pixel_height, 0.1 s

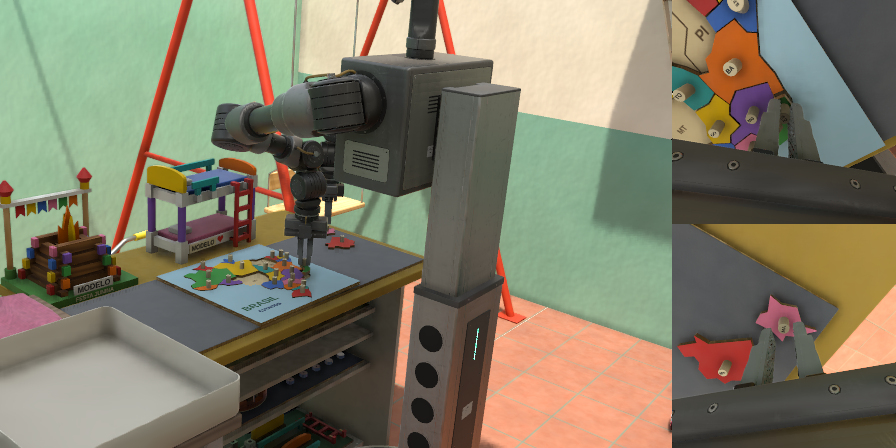R 23 740 2308, 1 100 0, -2 0 100, 21. L -35 746 1948, 0 100 0, 100 0 -4, 10. Base. Camera 798, 2 31 95, 100 -7 0

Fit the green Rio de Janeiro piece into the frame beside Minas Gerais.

R327219054500500500500 L304261049500500500490 B500500500
